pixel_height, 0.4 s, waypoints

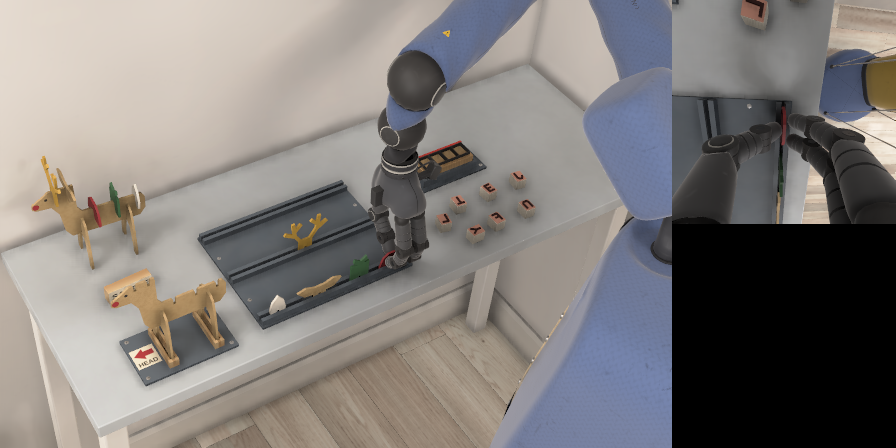R 173 1377 1339, 4 100 -6, 52 -8 -85, 6, tips 0 -14 177, 15 14 178, -15 14 178. Camera 1416, 4 70 71, 100 -5 0

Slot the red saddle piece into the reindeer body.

R393249040499500499494t500507498i500493498m500493498
